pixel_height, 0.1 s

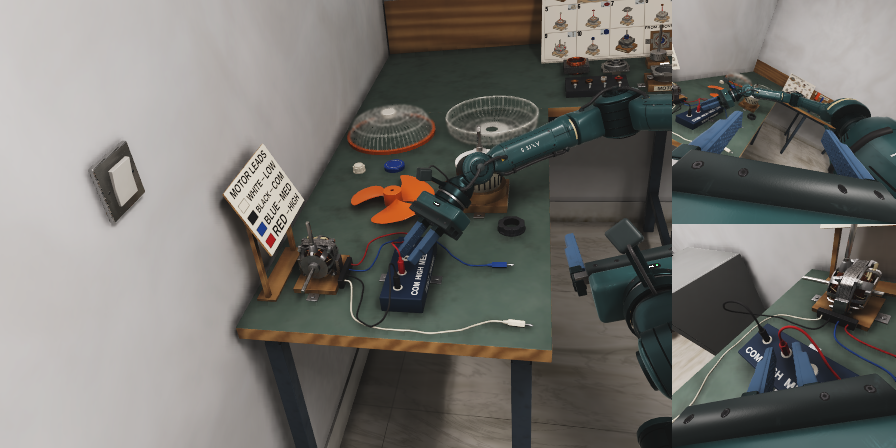R 28 712 983, -71 54 -45, -53 1 85, 24. L 262 434 585, 15 8 98, 96 -23 -13, 110. Base. Camera 781, -9 53 84, 99 16 0

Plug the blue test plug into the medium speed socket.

R417242086501505488500 L627232347 B500500500
